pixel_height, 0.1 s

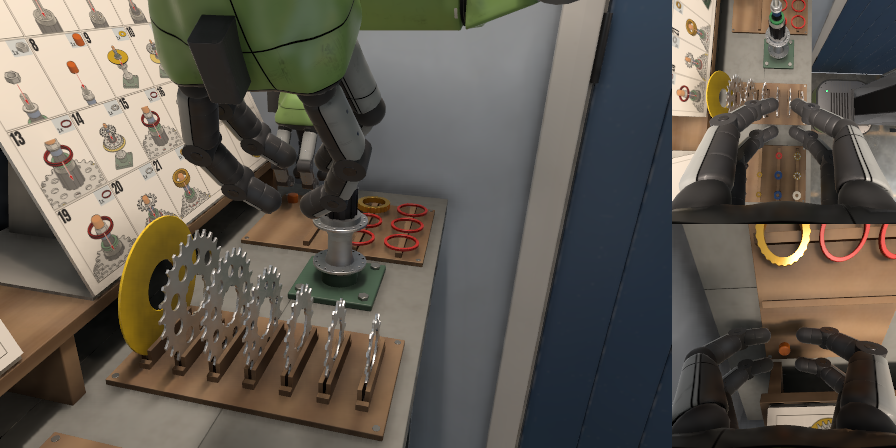R -39 270 745, 0 100 0, -26 0 -97, 25, tips 19 -20 130, 18 20 130, -18 20 131, -18 -20 131. L -23 110 322, 13 85 51, 97 0 -24, 12, tips 18 14 147, 18 -14 146, -18 -14 146, -18 14 146. Base. Camera 300, 1 41 91, 100 -2 0

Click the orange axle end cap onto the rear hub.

R305185027501498501500t500499500i500501500m500500500r500500500 L296173190500500500500t500500500i500500500m500500500r500500500 B500500500
